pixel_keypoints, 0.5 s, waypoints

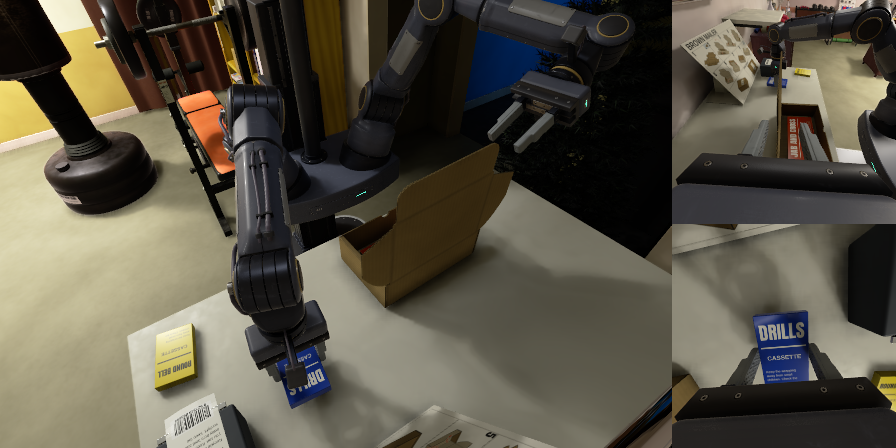R -62 230 574, 9 72 69, -91 34 -24, 68. L 295 -148 595, -71 71 4, -51 -54 67, 44. Base. Camera 611, -9 -72 -69

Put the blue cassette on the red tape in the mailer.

R435547520473602517427631518 L720295501655360501686381500 B500500500
